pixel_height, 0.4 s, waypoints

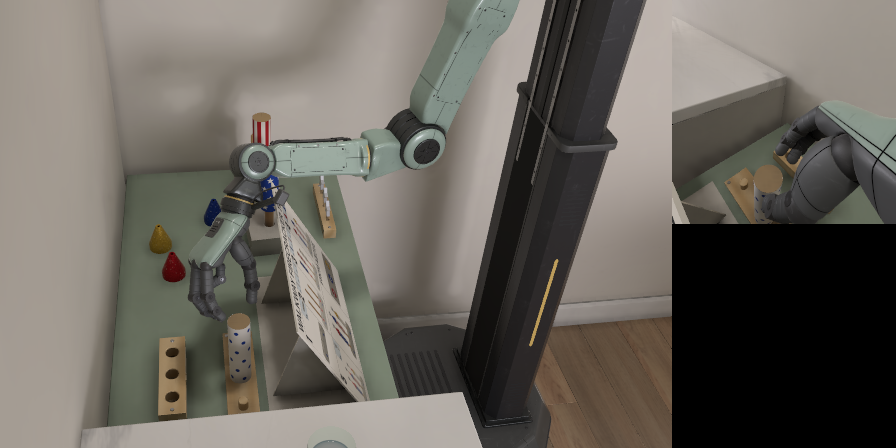R -135 1008 1013, 28 89 -36, -79 0 -61, 52, tips 19 20 149, 31 91 150, 9 92 150, -13 48 79. Base. Camera 1195, 3 63 78, 100 -5 0

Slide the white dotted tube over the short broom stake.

R234308181500500500500t500500500i500499500m500500500r500500499 B500500500
